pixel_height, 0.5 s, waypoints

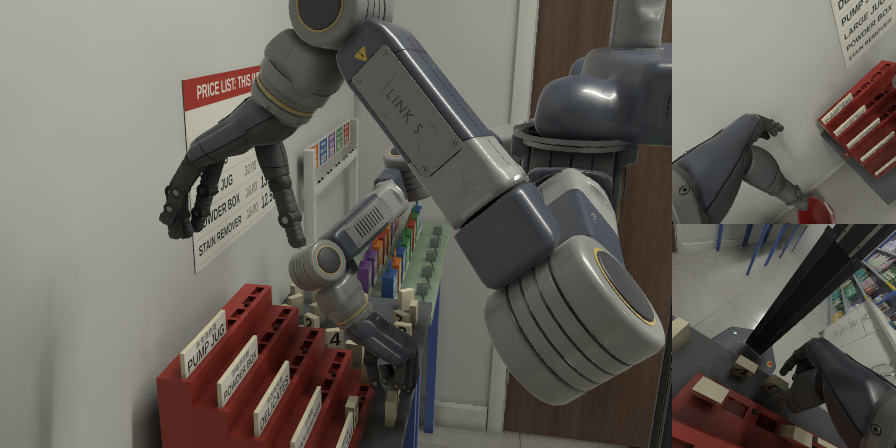R 87 556 913, 1 100 0, 97 -1 -23, 10, tips 15 29 125, 15 65 125, 6 43 74, -10 41 65, -21 39 59. L -93 199 628, 0 100 0, 92 0 -39, 96, tips 15 12 123, 21 -106 124, 4 -106 125, -13 -107 122, -28 -104 102. Base. Camera 610, 0 30 96, 100 0 0

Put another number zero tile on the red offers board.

R391395047500500500490t500510500i501493500m500500500r500500500l500500499 L242228411500500500500 B500500500
